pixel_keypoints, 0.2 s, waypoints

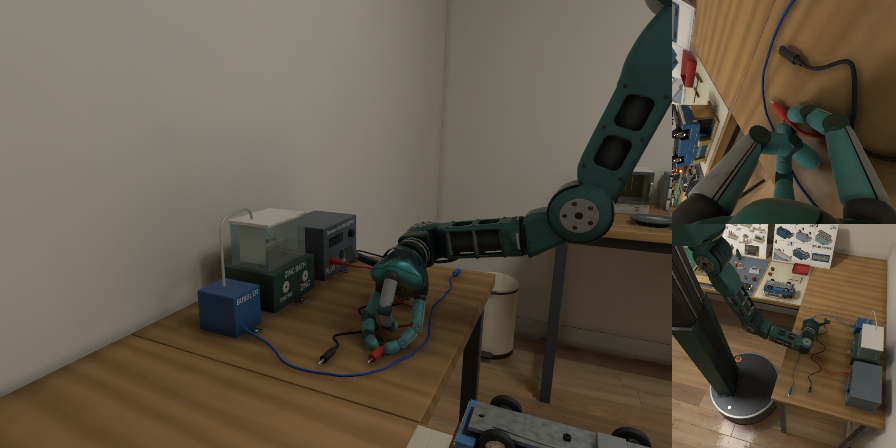R 68 181 697, -34 81 -47, 32 57 76, 22, tips 0 30 107, 12 7 152, -12 7 152. Base. Camera 354, -1 -97 -23

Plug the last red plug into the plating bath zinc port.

R563576500540670500546684501t500499498i496497500m505498499 B501500500
